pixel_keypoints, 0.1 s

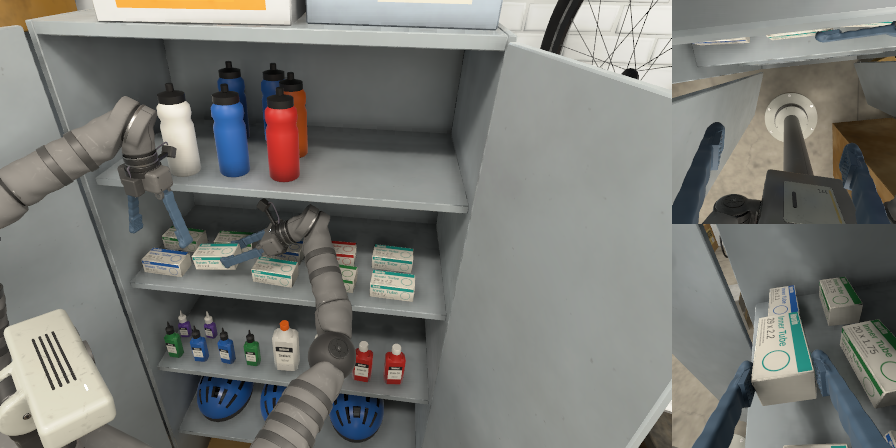R -279 79 1148, -88 32 36, 15 -54 83, 59. L -386 21 933, -1 84 54, 92 22 -33, 124. Camera 772, 1 -84 -54

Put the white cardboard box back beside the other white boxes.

R433518506392552508400529502 L312440500351524500300502500
